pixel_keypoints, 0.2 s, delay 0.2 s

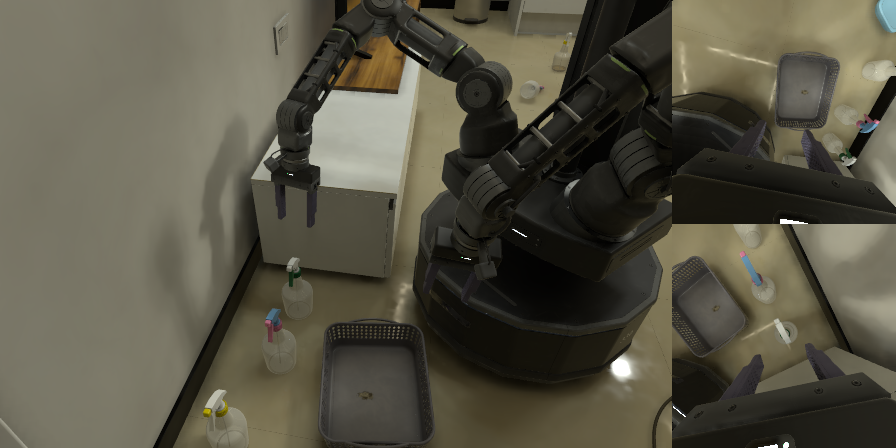R -100 -17 1196, -3 85 52, -90 -25 35, 72. L 209 124 898, -8 65 75, -98 -20 7, 62. Camera 1072, -2 -77 -64

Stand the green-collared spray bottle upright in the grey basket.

R457463526473530526441519520 L643578506602627502643635511
